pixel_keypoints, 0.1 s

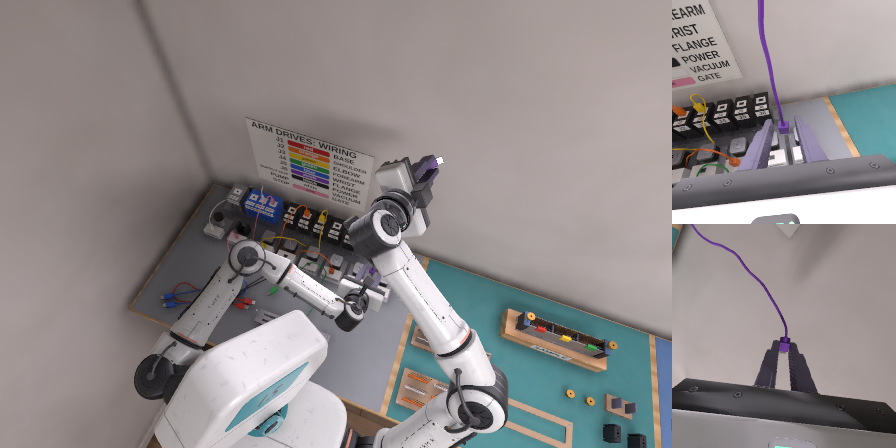R 186 -114 743, 49 -50 71, -38 -86 -34, 17. L 116 150 1195, 32 -34 88, 91 37 -19, 38. Base. Camera 1274, 3 -51 -86

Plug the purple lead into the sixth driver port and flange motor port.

R570453500593420496590407504 L525596500538571503532566497 B500500500
